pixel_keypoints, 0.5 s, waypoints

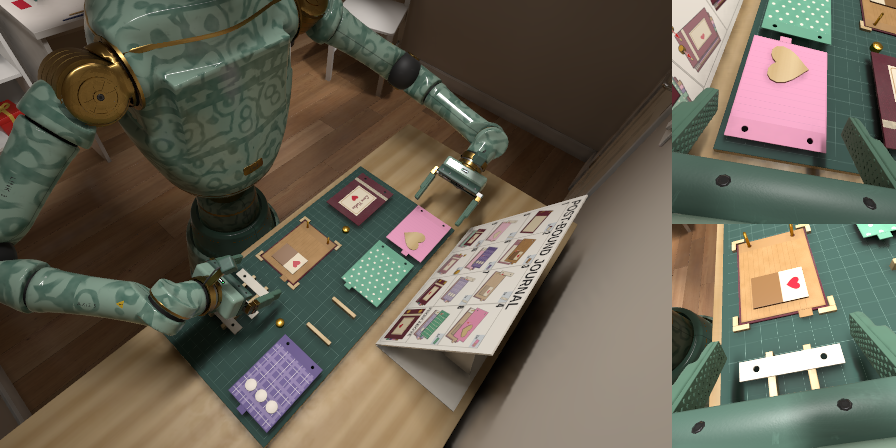R -169 111 790, 50 -11 86, 74 57 -35, 110. L 258 -41 946, -60 80 3, -75 -57 34, 110. Base. Camera 780, 9 -59 -80

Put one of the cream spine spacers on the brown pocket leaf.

R367610486392558488434616488 L630417500 B500500500
